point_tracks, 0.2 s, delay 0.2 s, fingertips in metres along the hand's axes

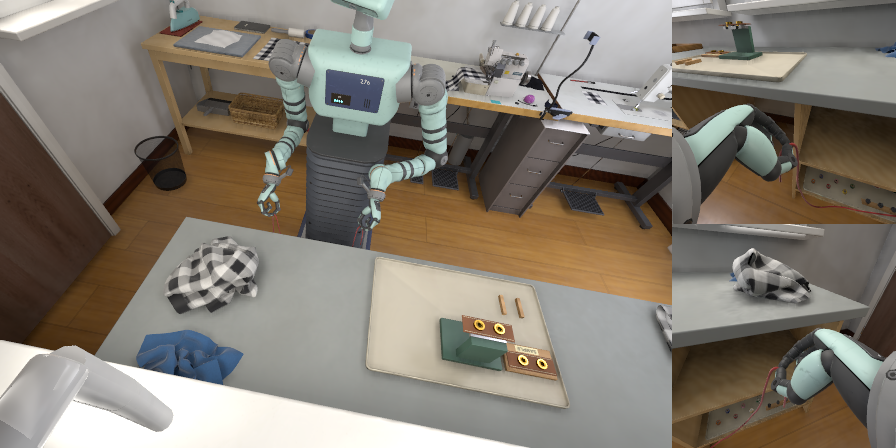R -222 -29 1085, 36 90 26, -76 44 -47, 0, tips 14 33 91, 16 44 92, 6 38 53. L 88 15 1083, -65 70 30, -50 -69 52, 0, tips 15 -32 91, 16 -43 92, 5 -38 53. Base. Camera 1558, 9 -64 -76
0: (258.8, 183.8, 1.054)
1: (275.4, 213.6, 1.089)
2: (270.7, 216.0, 1.080)
3 thumb: (0.014, 0.033, 0.091)
4 index: (0.016, 0.044, 0.092)
5 middle: (0.006, 0.038, 0.053)
10: (382.6, 203.0, 1.047)
11: (357.9, 225.2, 1.089)
12: (361.0, 229.1, 1.078)
13 thumb: (0.015, -0.032, 0.091)
14 index: (0.016, -0.043, 0.092)
15 middle: (0.005, -0.038, 0.053)
base: (0.000, 0.000, 0.000)

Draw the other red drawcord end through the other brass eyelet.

0: (258.7, 183.2, 1.052)
1: (275.4, 213.1, 1.088)
2: (270.6, 215.5, 1.078)
3 thumb: (0.017, 0.043, 0.086)
4 index: (0.018, 0.035, 0.086)
5 middle: (0.006, 0.037, 0.053)
10: (382.8, 202.6, 1.045)
11: (358.1, 224.9, 1.087)
12: (361.2, 228.7, 1.077)
13 thumb: (0.016, -0.042, 0.085)
14 index: (0.018, -0.035, 0.086)
base: (0.000, 0.000, 0.001)
